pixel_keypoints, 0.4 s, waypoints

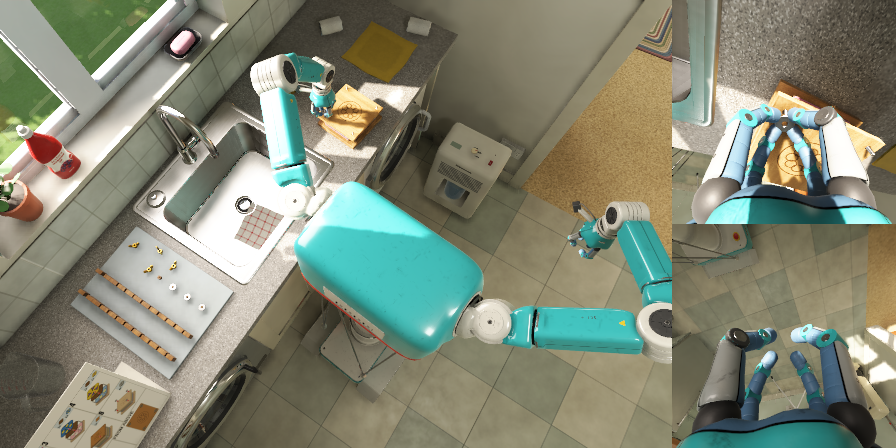R 680 56 1252, 3 35 94, 99 12 -7, 26, tips 0 -20 123, 20 0 123, 0 20 123, -20 0 123. L -42 -396 1598, 3 35 94, -54 -78 31, 14, tips 0 15 122, 14 0 123, 0 -13 122, -14 0 122. Base. Camera 1438, -3 -35 -93

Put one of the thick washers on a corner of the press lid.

R766507500733527500754530500t500500500i500500500m500500500r500500500 L485298502486327500489333503t500480488i471503480m500527481r528503481 B500500500
